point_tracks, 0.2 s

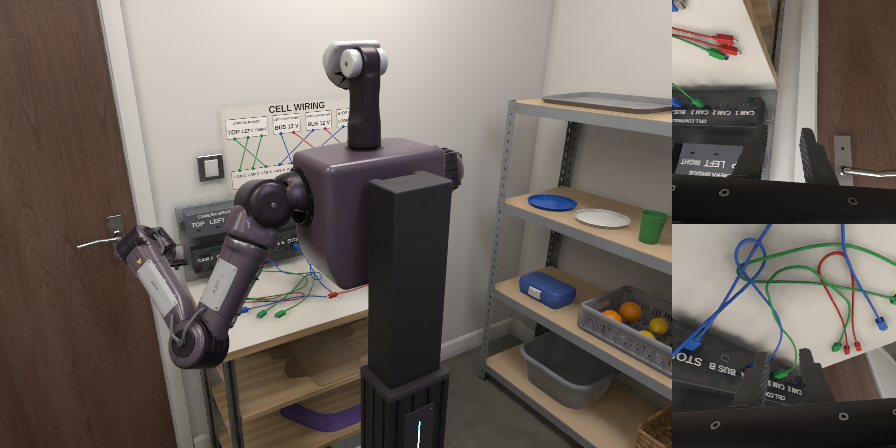R -103 62 1587, -54 73 42, -20 38 -90, 29. L -466 119 1327, -20 34 92, -96 12 -25, 31. Base. Camera 792, -2 -93 -36
0: (323.1, 215.2, 1.536)
1: (305.8, 238.7, 1.609)
2: (302.0, 244.7, 1.565)
10: (161.7, 253.8, 1.217)
11: (158.0, 267.1, 1.321)
12: (177.1, 264.4, 1.334)
base: (0.000, 0.000, 0.000)

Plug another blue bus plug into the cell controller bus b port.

0: (328.9, 214.2, 1.551)
1: (309.8, 238.8, 1.615)
2: (308.5, 244.8, 1.569)
10: (161.7, 253.7, 1.217)
11: (158.0, 267.0, 1.321)
12: (177.1, 264.4, 1.334)
